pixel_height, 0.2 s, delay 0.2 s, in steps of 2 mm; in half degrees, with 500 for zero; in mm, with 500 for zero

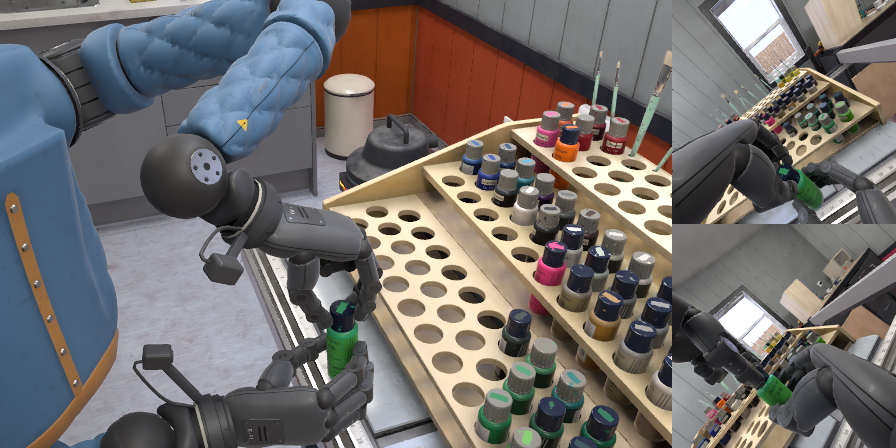R 2 491 515, 52 1 85, 85 -5 -52, 25, tips 18 25 123, 25 68 124, 6 67 125, -14 66 121. L 6 437 520, 17 98 6, -93 18 -33, 18, tips 17 -27 123, 25 -62 124, 6 -60 124, -13 -40 65. Camera 1510, 0 54 84, 100 0 0

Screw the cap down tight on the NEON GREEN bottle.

R339350510501482499485t504538484i498481494m500485494r500494498 L341308537500557500484t503472490i499516495m500513493r500500495
